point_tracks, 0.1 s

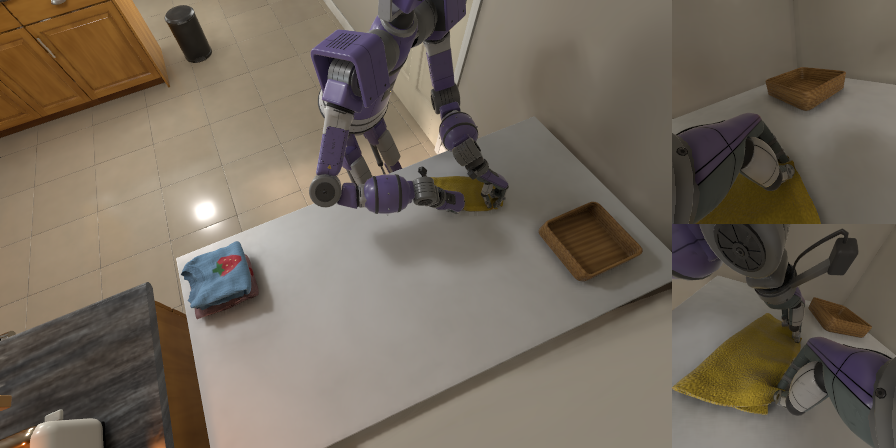R 388 -64 1151, 13 24 96, 99 1 -13, 0, tips 17 39 123, 17 55 124, 6 43 70, -10 40 62. L 536 -67 1138, 10 79 60, -99 3 12, 0, tips 18 -41 122, 16 -57 124, 6 -44 69, -10 -40 61. Base. Camera 1833, -9 -47 -88
0: (453.7, 193.7, 1.036)
1: (443.2, 204.7, 1.153)
2: (449.2, 204.7, 1.150)
3: (0.017, 0.039, 0.123)
4: (0.017, 0.055, 0.124)
5: (0.006, 0.043, 0.070)
6: (-0.010, 0.040, 0.062)
10: (497.3, 172.9, 1.066)
11: (487.4, 203.8, 1.139)
12: (493.4, 203.6, 1.137)
13: (0.018, -0.041, 0.122)
14: (0.016, -0.057, 0.124)
15: (0.006, -0.044, 0.069)
16: (-0.010, -0.040, 0.061)
base: (0.000, 0.000, 0.000)

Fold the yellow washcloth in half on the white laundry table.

0: (454.0, 194.0, 1.038)
1: (443.6, 205.0, 1.155)
2: (449.5, 205.0, 1.153)
3: (0.020, 0.069, 0.107)
4: (0.022, 0.027, 0.108)
5: (0.006, 0.043, 0.067)
6: (-0.010, 0.040, 0.059)
10: (496.2, 173.6, 1.068)
11: (486.3, 204.4, 1.142)
12: (492.3, 204.2, 1.139)
13: (0.020, -0.069, 0.106)
14: (0.022, -0.028, 0.108)
15: (0.006, -0.044, 0.066)
16: (-0.010, -0.041, 0.058)
